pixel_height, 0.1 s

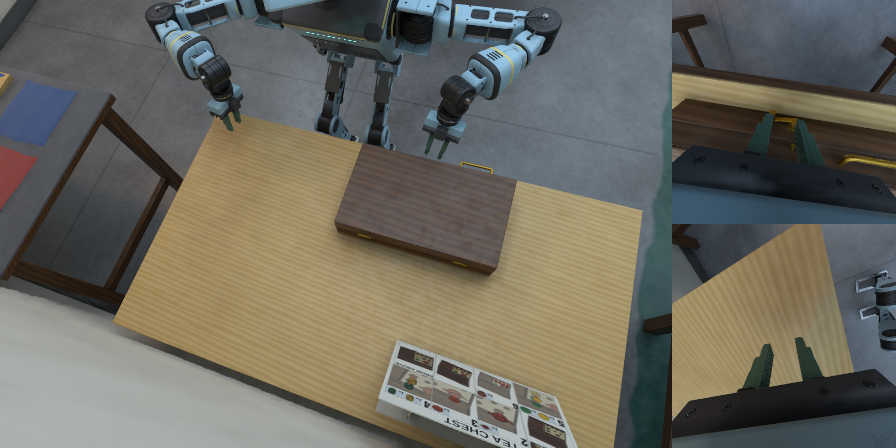R -469 1133 801, -6 98 -17, 48 18 86, 32. L 170 1157 663, -23 92 -33, 89 6 -46, 31. Base. Camera 1222, -11 93 35, 99 11 0

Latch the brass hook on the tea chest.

R233122090 L428152061506490504500 B500500500
